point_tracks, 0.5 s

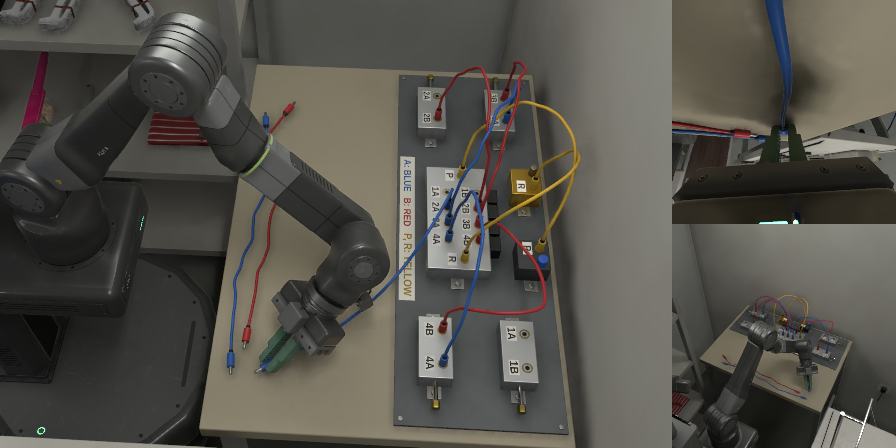R -98 207 1237, -60 72 36, 54 69 -48, 11. Base. Camera 1948, 0 -57 -82
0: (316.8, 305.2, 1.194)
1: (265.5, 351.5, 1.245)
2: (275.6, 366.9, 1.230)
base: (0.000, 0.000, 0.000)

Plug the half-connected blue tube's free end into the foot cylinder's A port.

0: (315.8, 292.5, 1.162)
1: (266.9, 341.7, 1.215)
2: (273.4, 352.1, 1.206)
